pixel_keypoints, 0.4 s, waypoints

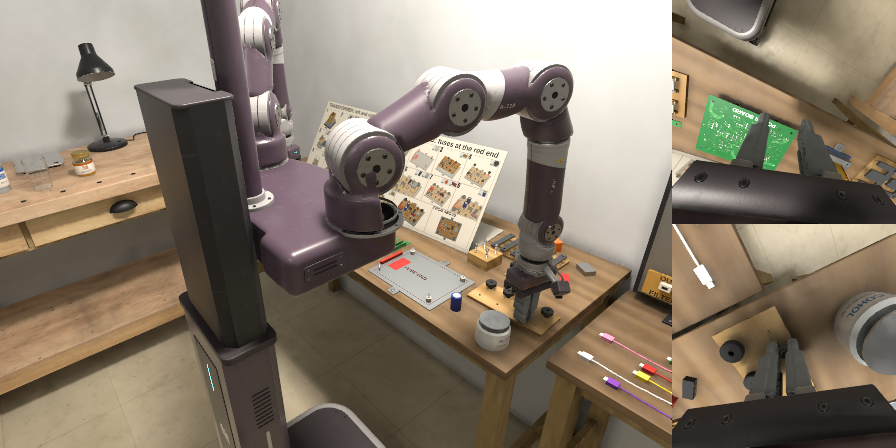R 414 198 972, 5 88 47, -92 23 -33, 11. L -152 -125 1358, 5 88 46, -80 -24 55, 36. Base. Camera 678, -5 -88 -47

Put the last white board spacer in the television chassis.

R700522463694592464687596467 L446382500444436500457441500
